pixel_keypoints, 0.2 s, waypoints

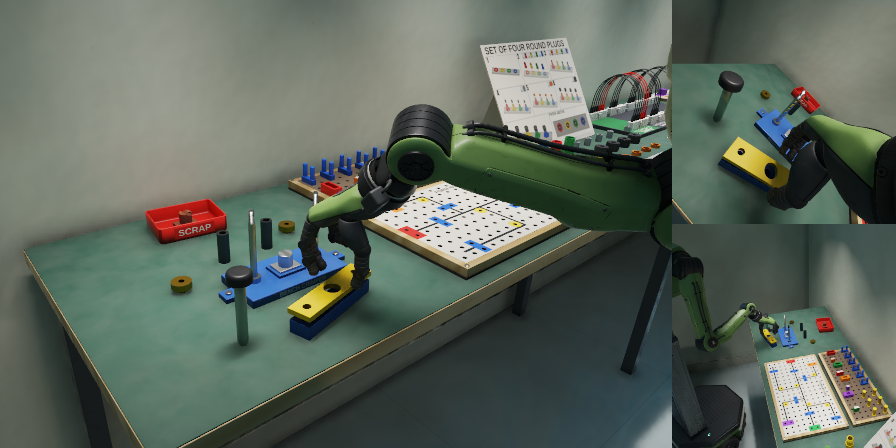R 0 64 707, 1 89 47, -79 -28 55, 50, tips 15 14 124, 23 79 125, 6 80 125, -10 40 66. Base. Camera 1174, 2 -91 -42

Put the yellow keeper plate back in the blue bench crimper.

R494460499514594503478571496t500505500i500495500m500495500r500499500 B500500500
